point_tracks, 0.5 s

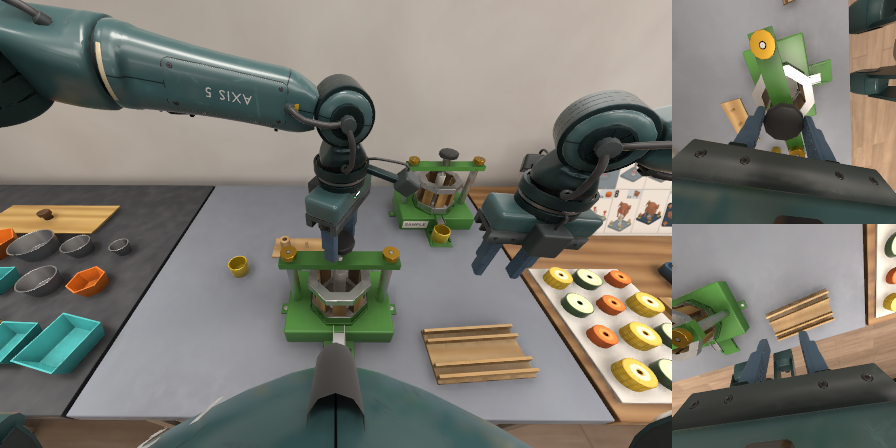R 246 66 368, -1 73 68, 99 8 -8, 41. L 7 31 403, 0 73 68, -49 60 -64, 51. Base. Head 0 43. Camera 527, 0 -73 -68
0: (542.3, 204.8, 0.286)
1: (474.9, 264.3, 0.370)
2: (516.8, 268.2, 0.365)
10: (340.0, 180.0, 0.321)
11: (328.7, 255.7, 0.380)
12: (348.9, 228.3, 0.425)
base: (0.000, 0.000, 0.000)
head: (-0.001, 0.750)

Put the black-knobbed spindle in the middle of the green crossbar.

0: (542.3, 204.9, 0.286)
1: (474.9, 264.4, 0.370)
2: (516.8, 268.3, 0.365)
10: (340.2, 180.6, 0.322)
11: (323.2, 248.6, 0.392)
12: (354.6, 235.1, 0.415)
